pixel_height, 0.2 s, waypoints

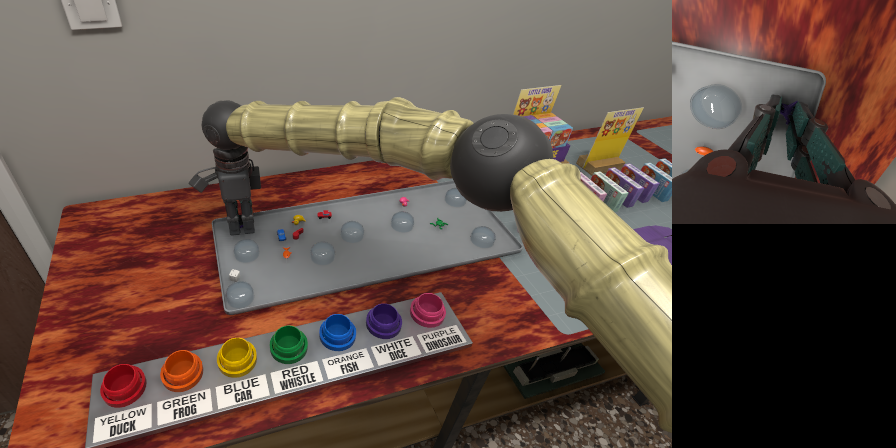R -181 625 710, 0 100 0, -19 0 98, 19. Camera 647, 2 66 75, 100 -3 0

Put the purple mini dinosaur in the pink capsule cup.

R240216039500501500481
